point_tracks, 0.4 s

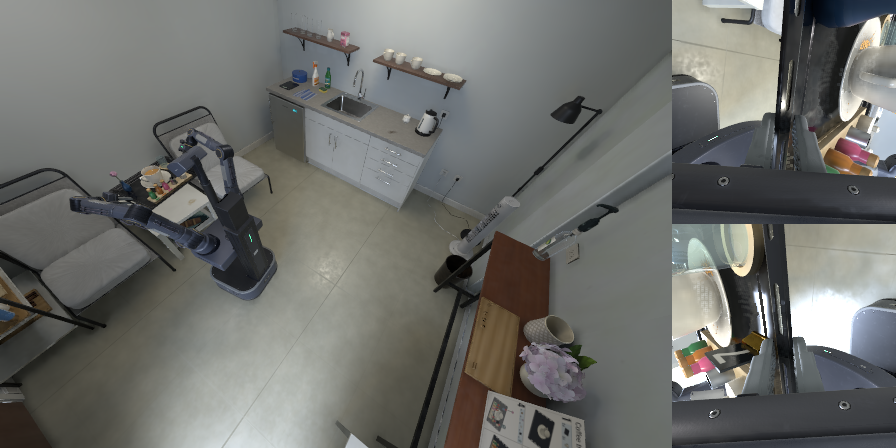R -1090 -431 1601, -38 92 4, 19 4 98, 16. L -1256 -142 1361, 25 -18 95, 31 -92 -26, 16. Base. Camera 2167, 9 -60 -79
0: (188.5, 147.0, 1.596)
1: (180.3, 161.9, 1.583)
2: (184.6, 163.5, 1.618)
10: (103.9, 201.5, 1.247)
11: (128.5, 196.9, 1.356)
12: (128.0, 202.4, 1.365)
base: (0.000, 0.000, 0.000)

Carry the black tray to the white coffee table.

0: (187.9, 146.9, 1.591)
1: (180.0, 162.0, 1.580)
2: (183.6, 163.3, 1.609)
10: (104.3, 200.8, 1.247)
11: (128.9, 196.6, 1.357)
12: (128.5, 201.2, 1.364)
base: (0.085, -0.002, -0.067)
